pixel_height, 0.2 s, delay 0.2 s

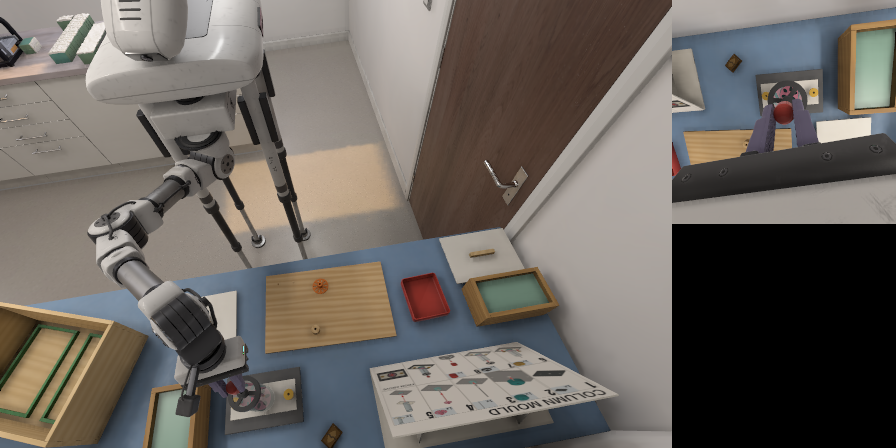R -240 666 63, 8 95 -31, -96 -1 -28, 22. Base. Camera 932, -5 83 55, 100 5 0

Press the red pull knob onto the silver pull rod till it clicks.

R233389254500500500478 B500500500
